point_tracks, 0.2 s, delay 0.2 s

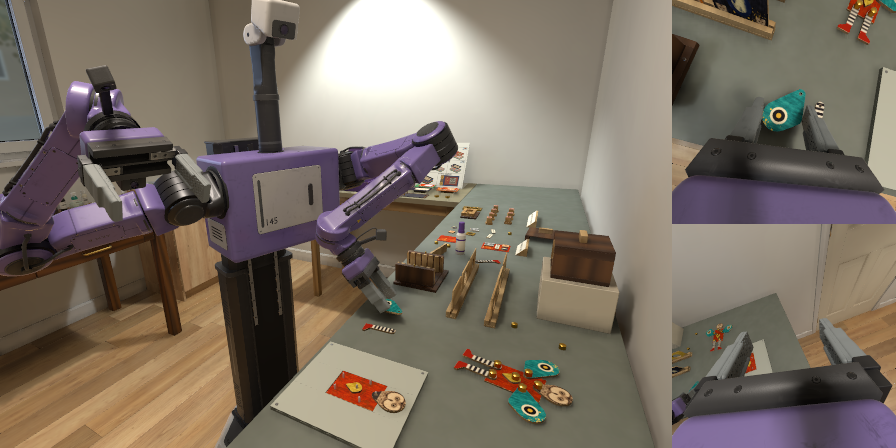R -211 -33 438, 66 61 -43, -68 24 -69, 94. L 119 179 864, 61 79 0, -37 28 -88, 55. Base. Camera 472, -4 -96 -29
0: (120.4, 144.0, 0.490)
1: (204.4, 187.3, 0.478)
2: (108.1, 205.5, 0.399)
10: (354.3, 258.5, 0.864)
11: (381.0, 306.0, 0.831)
12: (388.9, 291.2, 0.897)
base: (0.000, 0.000, 0.000)

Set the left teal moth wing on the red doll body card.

0: (120.6, 144.0, 0.490)
1: (204.5, 187.3, 0.478)
2: (108.3, 205.5, 0.399)
10: (358.4, 256.0, 0.832)
11: (376.9, 308.9, 0.787)
12: (394.3, 296.3, 0.837)
